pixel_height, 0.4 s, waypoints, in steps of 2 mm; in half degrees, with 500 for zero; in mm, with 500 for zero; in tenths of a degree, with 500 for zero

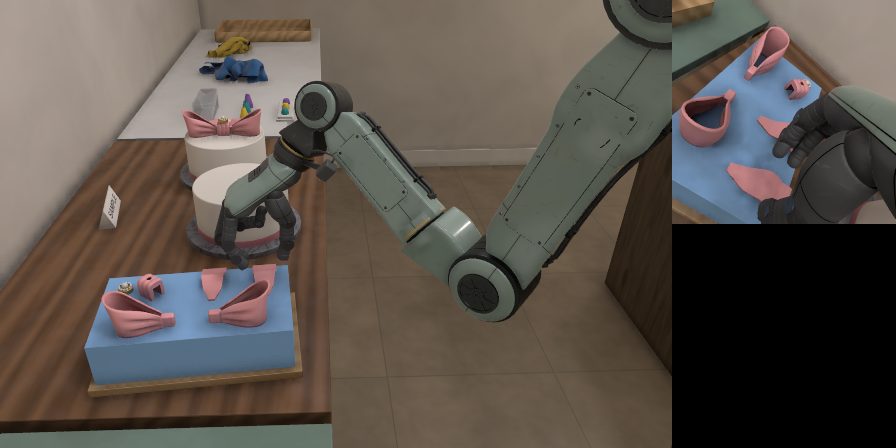R -124 522 783, 6 100 1, -99 7 -12, 46, tips 19 23 149, 31 88 150, 8 89 150, -13 49 80. Base. Camera 1523, 0 51 86, 100 1 0

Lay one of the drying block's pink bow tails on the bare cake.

R262269484500500500501t500500500i500500500m500500500r500500500
